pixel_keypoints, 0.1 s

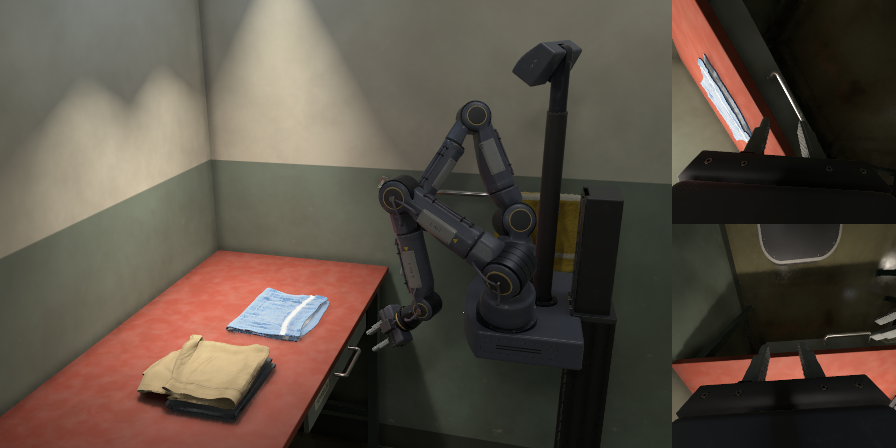R 220 142 2080, -12 93 35, -27 31 -91, 41. L 112 338 1914, -60 52 60, 32 85 -42, 40. Base. Camera 1768, -2 -95 -32

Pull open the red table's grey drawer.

R574513500 L565655507540692507532663504 B500500500
